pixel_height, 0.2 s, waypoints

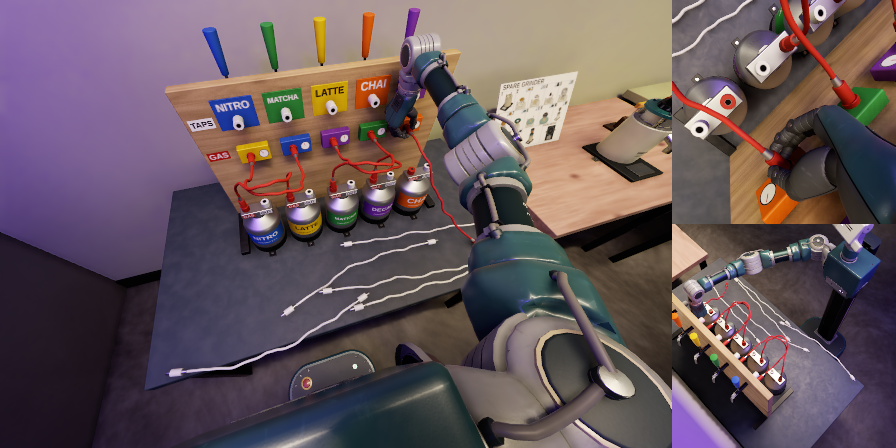R 231 428 654, 54 75 38, -72 65 -24, 11, tips 18 35 124, 27 61 126, 11 61 125, -10 43 56, -22 42 51. Base. Head -16 56. Camera 719, 0 83 56, 100 0 0

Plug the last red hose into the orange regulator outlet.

R407129289500500500489t503537480i493480492m494480490r500500500l501500500 B500500501
